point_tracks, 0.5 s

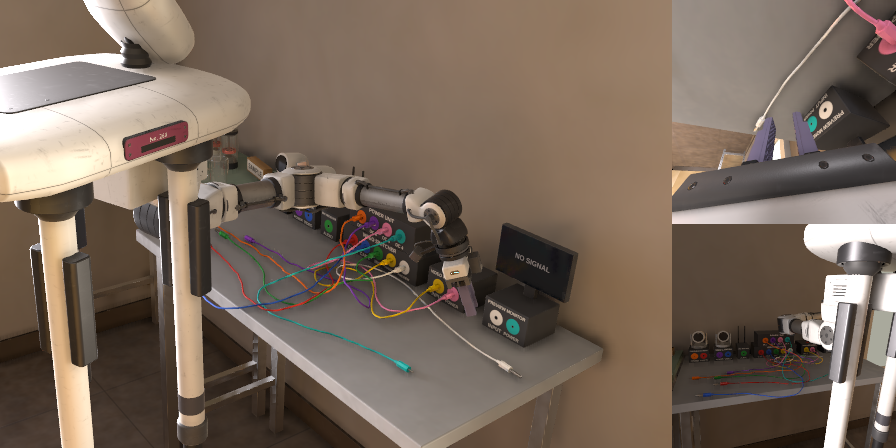R 283 172 1624, 32 90 29, 23 -38 90, 26. Base. Camera 1729, 6 -92 -40
0: (454.4, 254.1, 1.589)
1: (469.3, 310.2, 1.604)
2: (470.9, 299.9, 1.645)
base: (0.000, 0.000, 0.000)

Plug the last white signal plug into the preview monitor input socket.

0: (485.5, 274.7, 1.558)
1: (491.5, 335.2, 1.558)
2: (503.6, 327.2, 1.590)
